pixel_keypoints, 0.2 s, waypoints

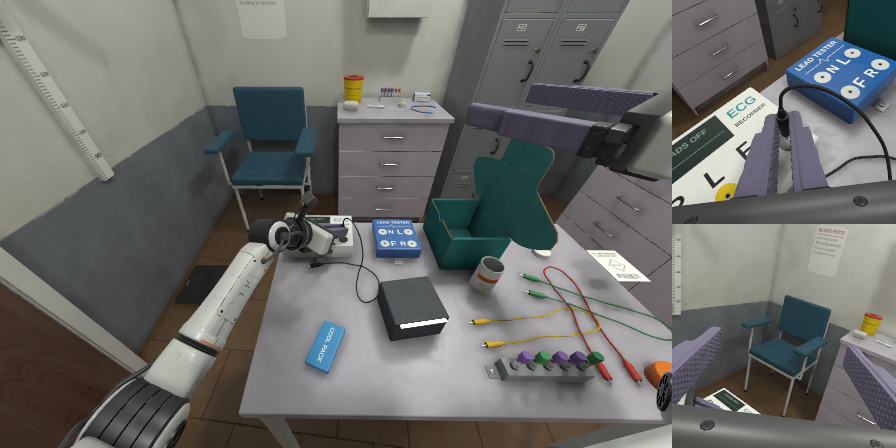R 229 -157 319, -54 -49 69, 84 -39 38, 128. L 13 17 682, 54 -2 84, 77 42 -48, 11. Base. Camera 552, 0 -76 -65

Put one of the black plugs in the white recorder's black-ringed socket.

L478514507506512510501508502 B500500500
